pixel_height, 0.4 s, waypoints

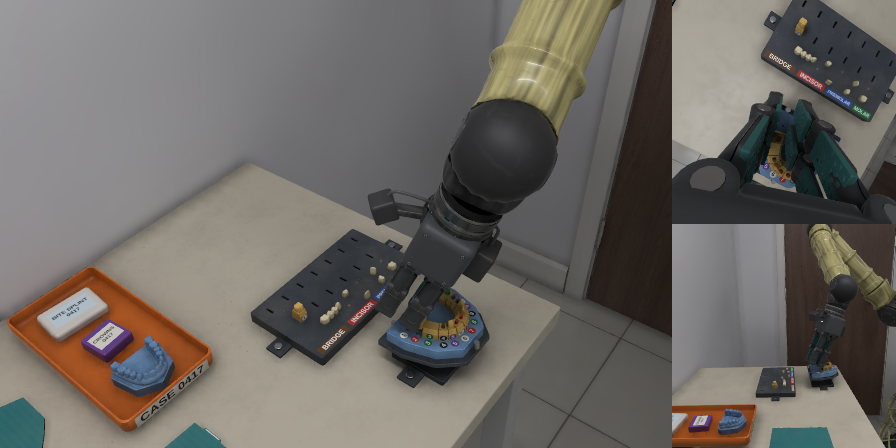R 44 541 526, -34 93 16, 43 0 90, 15. Base. Camera 635, -4 63 77, 100 6 0

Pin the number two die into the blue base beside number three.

R405304087500499500494 B500500500
